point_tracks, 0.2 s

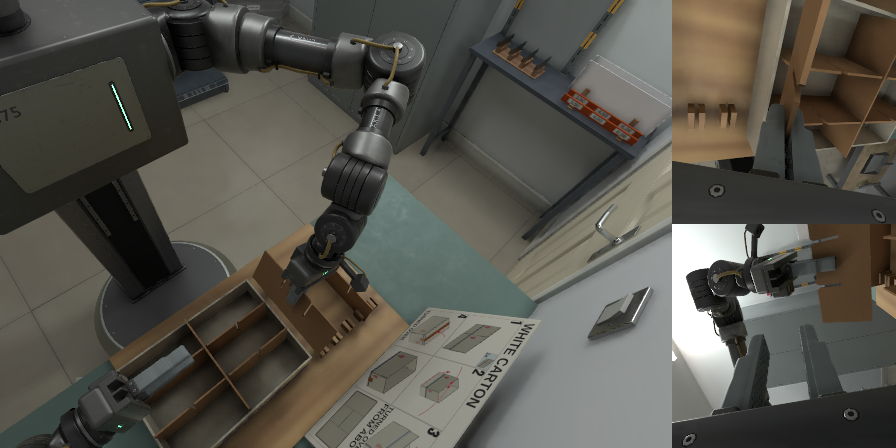R -235 205 546, 72 -51 47, -16 53 83, 26. L -81 144 711, -43 69 58, -60 26 -76, 2. Base. Camera 852, 16 -53 -83
0: (99.9, 417.8, 0.490)
1: (177.7, 354.0, 0.527)
2: (183.7, 360.7, 0.565)
10: (318.8, 257.4, 0.642)
11: (290.3, 298.1, 0.703)
12: (298.0, 293.5, 0.720)
base: (0.000, 0.000, 0.000)

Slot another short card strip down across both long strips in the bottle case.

0: (100.0, 417.6, 0.490)
1: (177.8, 353.8, 0.527)
2: (183.8, 360.5, 0.565)
10: (316.0, 257.0, 0.642)
11: (274.5, 303.5, 0.665)
12: (281.6, 300.8, 0.687)
